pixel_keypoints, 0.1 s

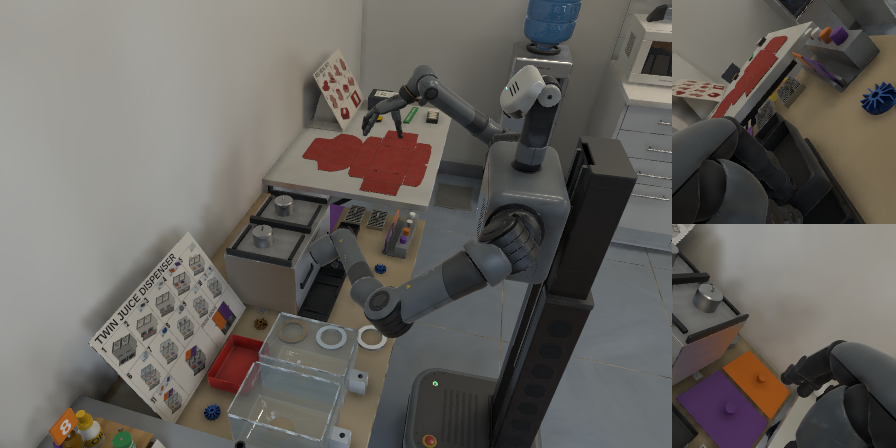R 158 -306 1671, -9 80 59, -99 -11 0, 96, tips 17 -13 122, 29 106 123, 6 107 125, -18 107 121. L 0 126 1613, -10 62 78, -36 71 -61, 0, tips 17 -40 123, 24 -54 125, 6 -53 124, -13 -42 57. Base. Camera 1115, 1 -81 -59

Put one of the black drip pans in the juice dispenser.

R551313500563366500529360500 L501526498496562498498555498t502482493i499511496m500508496r500501500 B500500500
